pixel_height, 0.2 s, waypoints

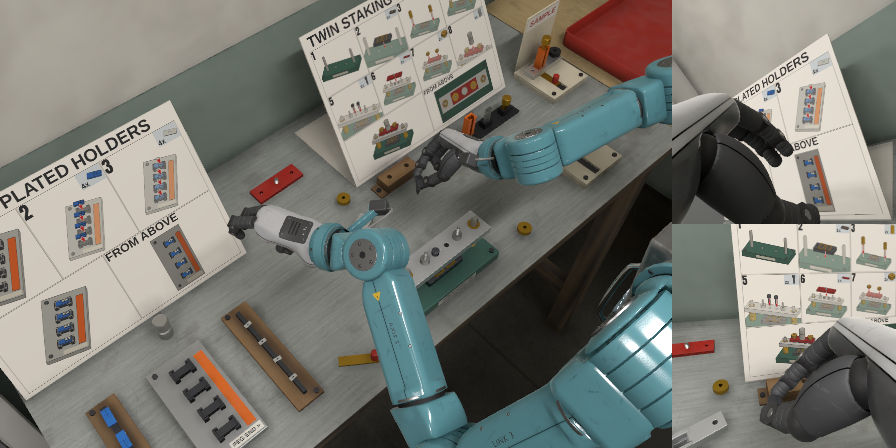R 125 874 737, -59 80 -8, -14 0 99, 0, tips 15 36 124, 16 59 125, 6 44 66. L -127 836 591, -42 84 35, 84 50 -20, 49, tips 15 -15 124, 21 -79 125, 4 -79 125. Base. Camera 1006, -2 81 59, 100 2 0

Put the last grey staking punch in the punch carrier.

R437200136499484500499t501510497i502490497m500500499 L263236171500500500501t500500500i500500500m500500500 B500500500
